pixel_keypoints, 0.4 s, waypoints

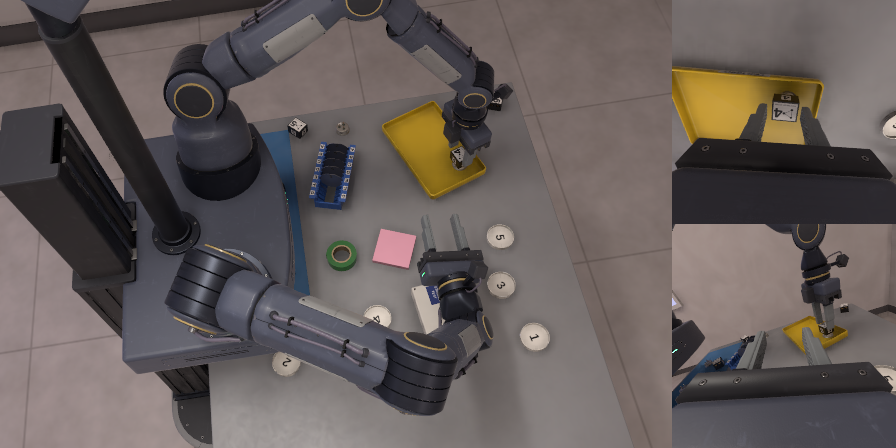R 196 -4 1335, -14 -86 48, 97 -3 23, 48. L 267 -155 1525, 3 47 88, 46 78 -43, 44. Base. Camera 1326, -7 -48 -87

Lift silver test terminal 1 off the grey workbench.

R617582500 L633309458634380461617346462 B500500500
